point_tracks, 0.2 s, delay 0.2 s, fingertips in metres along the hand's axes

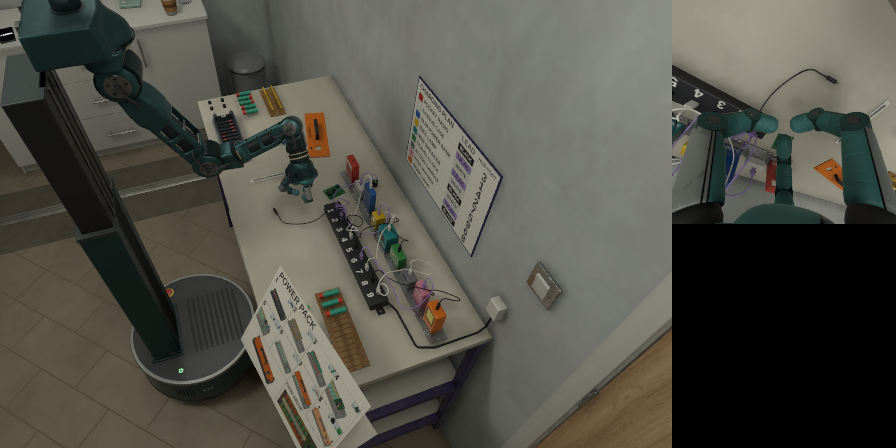R -110 -94 1568, -4 59 81, -43 -74 52, 16, tips 0 -16 137, 15 8 137, -14 8 136. Base. Camera 1298, 1 -64 -77
0: (300.4, 168.9, 1.471)
1: (303.4, 198.0, 1.558)
2: (299.0, 190.0, 1.577)
3 thumb: (0.000, -0.016, 0.137)
4 index: (0.015, 0.008, 0.137)
5 middle: (-0.014, 0.008, 0.136)
base: (0.000, 0.000, 0.000)

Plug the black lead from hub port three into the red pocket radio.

0: (283.8, 177.2, 1.543)
1: (282.4, 204.4, 1.630)
2: (281.2, 195.9, 1.649)
4 index: (0.014, 0.009, 0.137)
5 middle: (-0.014, 0.008, 0.137)
